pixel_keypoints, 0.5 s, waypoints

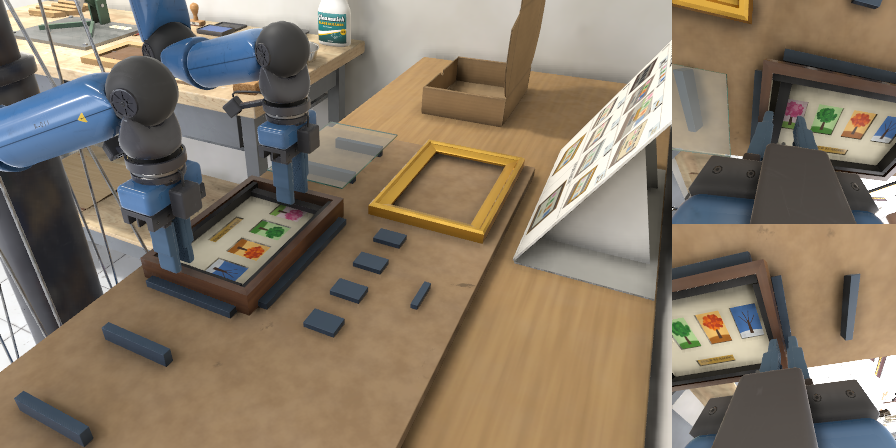R -208 43 734, 1 84 54, -47 49 -74, 14. L -70 -55 904, 2 84 54, -47 48 -74, 31. Base. Camera 515, -2 -84 -55

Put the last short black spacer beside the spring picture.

R324426500 L447336520439454510463424527 B500500500
